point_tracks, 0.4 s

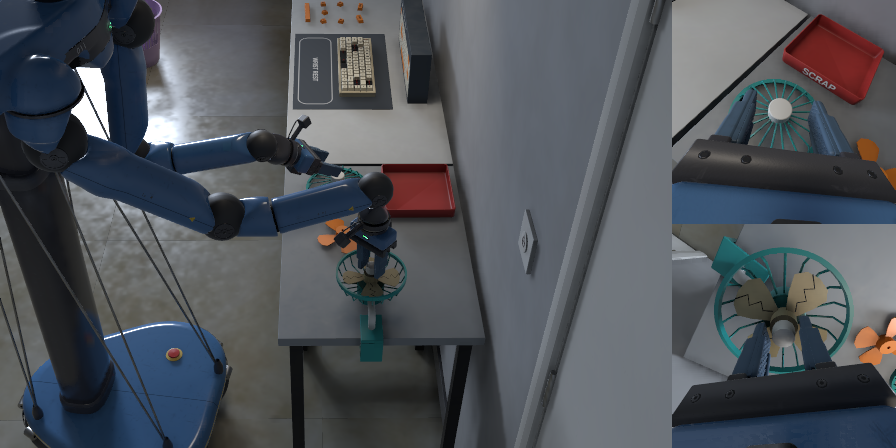R 79 95 1958, -1 74 67, -75 -45 49, 36. L -17 -156 2261, 73 15 67, 48 59 -65, 62. Camera 2251, 1 -74 -67
0: (372.5, 225.9, 1.878)
1: (380.3, 271.6, 1.945)
2: (360.8, 259.8, 1.972)
10: (293.2, 153.2, 2.180)
11: (336.0, 171.3, 2.235)
12: (320.9, 154.0, 2.288)

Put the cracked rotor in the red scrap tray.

0: (372.8, 225.5, 1.878)
1: (373.7, 267.9, 1.952)
2: (367.8, 262.8, 1.964)
